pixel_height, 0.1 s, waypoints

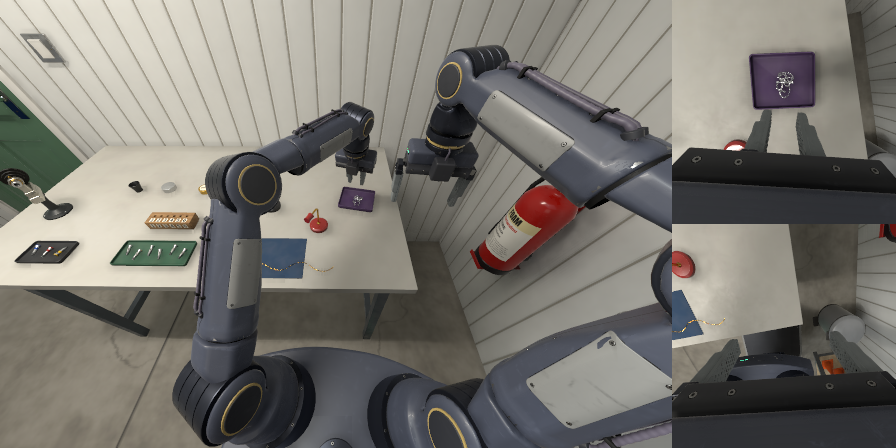R 186 327 355, 0 100 0, 99 0 -12, 110. L 66 458 582, 9 96 25, 94 0 -33, 30. Camera 600, 0 76 65, 100 0 0

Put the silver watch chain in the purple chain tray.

R422196273500500500500 L355178146500500500500
